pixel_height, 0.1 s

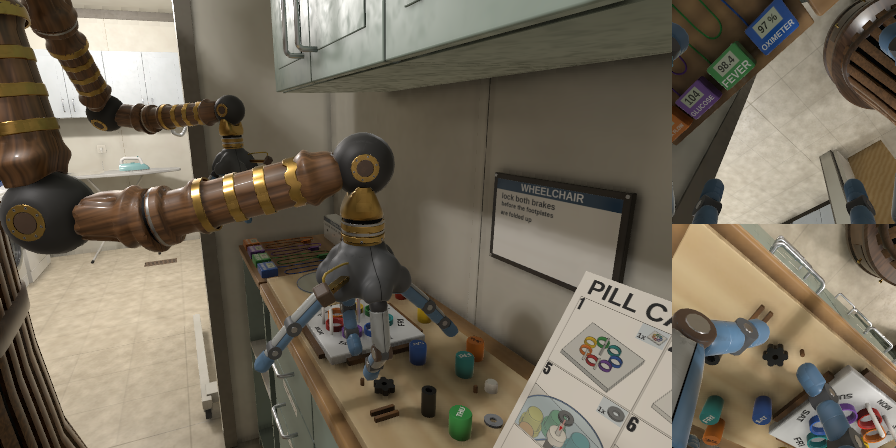R 30 343 537, -1 100 1, -29 -1 96, 43, tips 0 -31 179, 146 0 157, 0 31 179, -146 0 157. L -293 257 1175, 0 100 0, 43 0 -90, 195, tips 0 110 179, 110 0 179, 0 -110 179, -110 0 179. Base. Camera 457, -1 25 97, 100 3 0

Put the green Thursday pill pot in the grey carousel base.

R396368102499514499501t500499500i500500500m500500500r500500500 L238209200500500500500 B500500500
